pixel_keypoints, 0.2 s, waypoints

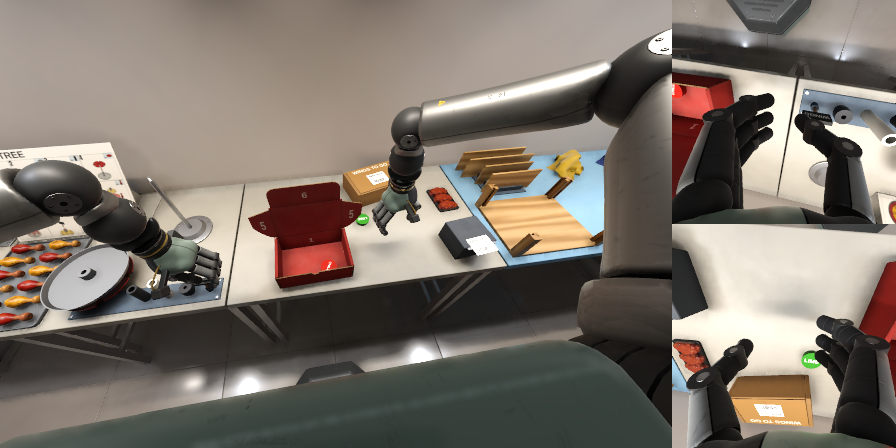R 183 -9 682, 12 59 80, -95 31 -9, 74, tips 0 -46 145, 23 45 147, 0 45 147, -23 45 147. L -324 131 553, 16 59 79, -97 24 1, 24, tips 0 22 145, 23 -20 147, 0 -20 147, -23 -20 147. Base. Head -9 52. Camera 667, 0 -62 -79

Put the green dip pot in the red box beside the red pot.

R561432559570466555541482545t500500500i500500500m500500500r500500500 L332543502359581501379574501t500499500i500500500m500500500r500500500 B500500500 E501500
